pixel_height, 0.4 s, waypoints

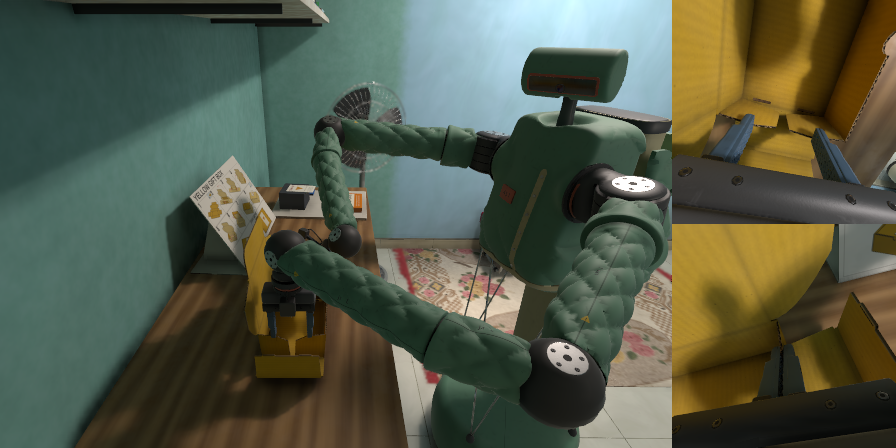R -133 626 901, -75 66 5, 6 0 100, 2. L -100 605 682, 0 100 1, 100 0 1, 70. Base. Camera 689, 0 44 90, 100 0 0

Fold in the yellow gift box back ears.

R287283060500500499527 L291332079500500501501 B500500501
